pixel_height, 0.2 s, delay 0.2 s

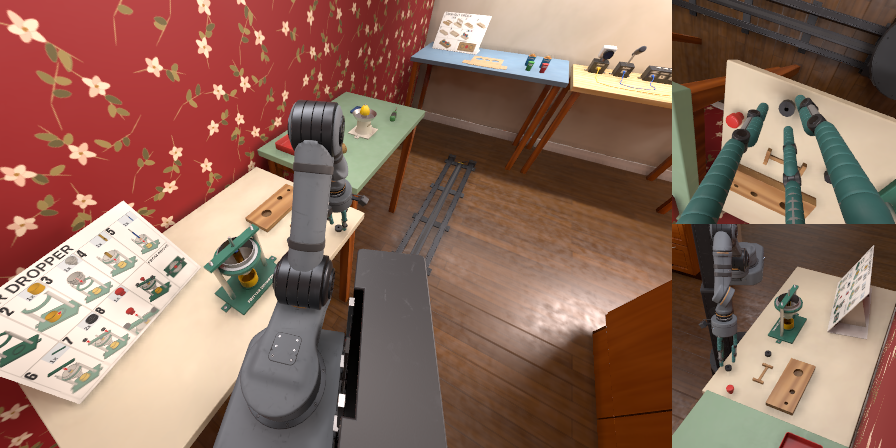R 16 695 640, 8 97 22, 48 16 -87, 48. Base. Camera 755, 0 74 67, 100 0 0

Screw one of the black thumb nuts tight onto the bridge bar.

R338223039480500508500 B500500500
